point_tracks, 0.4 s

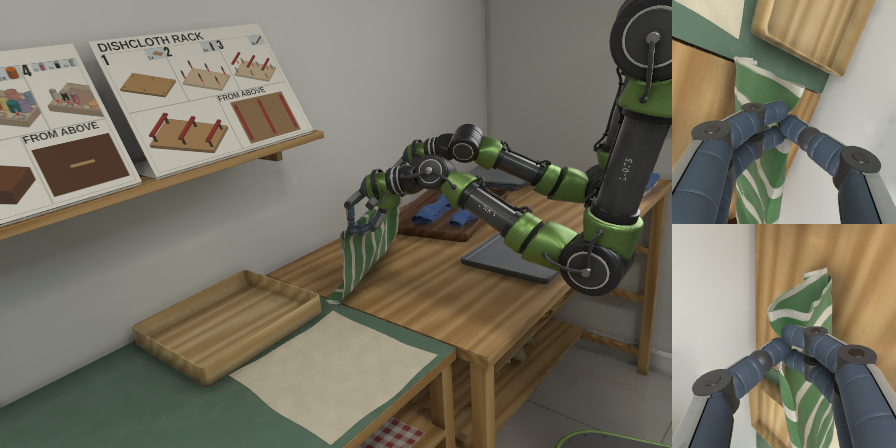R 169 -98 1447, -46 66 59, 74 65 -17, 0, tips 0 -5 146, 12 7 147, -12 6 148. L 43 5 1215, -49 69 53, -77 -63 10, 0, tips 0 6 144, 12 -5 147, -12 -6 146. Base. Camera 635, -12 -93 -35
0: (420.4, 155.2, 1.376)
1: (393.6, 185.2, 1.448)
2: (399.1, 189.9, 1.445)
3: (0.000, -0.005, 0.146)
4: (0.012, 0.007, 0.147)
5: (-0.012, 0.006, 0.148)
10: (381.4, 187.7, 1.151)
11: (350.2, 222.6, 1.216)
12: (356.9, 228.1, 1.214)
13: (0.000, 0.006, 0.144)
14: (0.012, -0.005, 0.147)
15: (-0.012, -0.006, 0.146)
base: (0.000, 0.000, 0.000)

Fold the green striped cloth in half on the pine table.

0: (434.5, 167.5, 1.370)
1: (406.9, 197.0, 1.443)
2: (412.5, 201.7, 1.440)
3: (0.000, 0.014, 0.136)
4: (0.012, -0.008, 0.140)
5: (-0.012, -0.010, 0.140)
10: (398.1, 202.7, 1.146)
11: (365.9, 237.1, 1.212)
12: (372.7, 242.5, 1.210)
13: (0.000, -0.009, 0.137)
14: (0.012, 0.007, 0.141)
15: (-0.012, 0.007, 0.141)
